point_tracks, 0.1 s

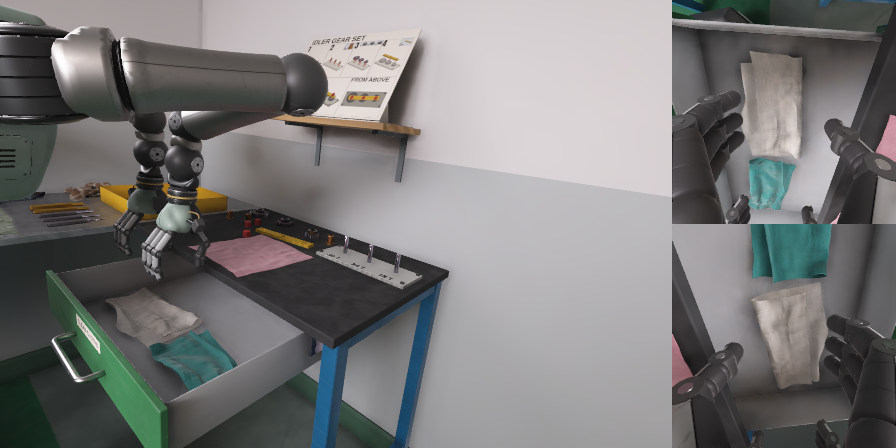R -357 94 782, -15 97 20, -62 6 -78, 82, tips 0 -51 145, 23 49 147, 0 49 147, -23 49 147. L -482 52 883, -16 96 21, 64 -6 77, 82, tips 0 51 145, 23 -49 147, 0 -49 147, -23 -49 147. Base. Camera 1153, 11 -96 -25
0: (180.4, 213.1, 0.758)
1: (198.1, 261.4, 0.822)
2: (153.7, 268.6, 0.742)
3: (0.000, -0.051, 0.145)
4: (0.023, 0.049, 0.147)
5: (0.000, 0.049, 0.147)
6: (-0.023, 0.049, 0.147)
10: (148.4, 197.4, 0.858)
11: (166.3, 241.5, 0.922)
12: (124.0, 245.7, 0.844)
13: (0.000, 0.051, 0.145)
14: (0.023, -0.049, 0.147)
15: (0.000, -0.049, 0.147)
16: (-0.023, -0.049, 0.147)
base: (0.000, 0.000, 0.000)

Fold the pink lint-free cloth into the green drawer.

0: (186.2, 203.7, 0.757)
1: (204.3, 252.2, 0.823)
2: (160.3, 259.1, 0.743)
10: (153.3, 189.4, 0.858)
11: (171.6, 233.5, 0.925)
12: (129.6, 237.7, 0.846)
